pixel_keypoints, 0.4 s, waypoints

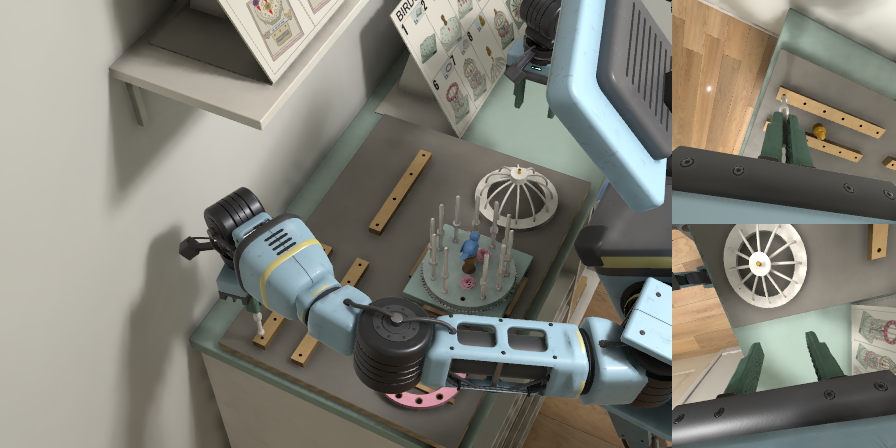R 359 -214 1735, 6 64 77, -87 -34 35, 52. L -131 125 1548, 6 64 76, 34 -73 59, 6. Base. Camera 2196, -6 -64 -77

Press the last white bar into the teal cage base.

R704245499716330499679313499 L453521485463584485458599487 B499500500
